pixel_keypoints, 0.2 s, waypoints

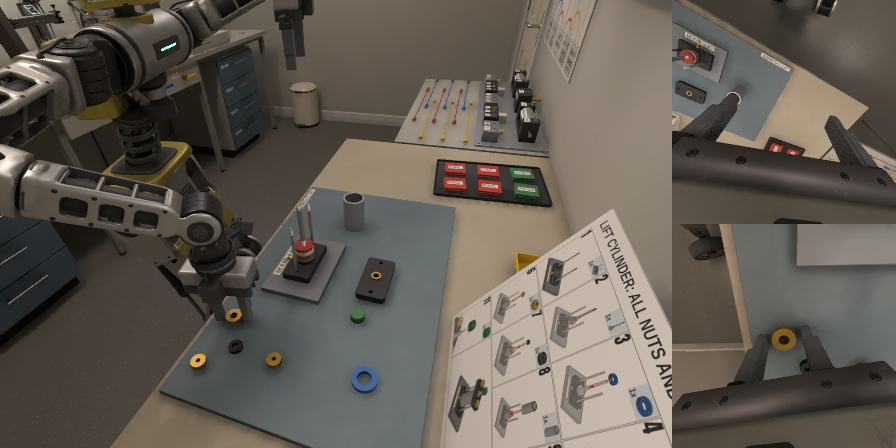R -182 159 630, 5 80 60, 99 4 -13, 41. L -86 -359 763, 5 80 60, 7 -60 80, 110. Base. Camera 526, -5 -80 -60

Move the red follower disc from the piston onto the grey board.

R378546484379620487413625486 B500500500
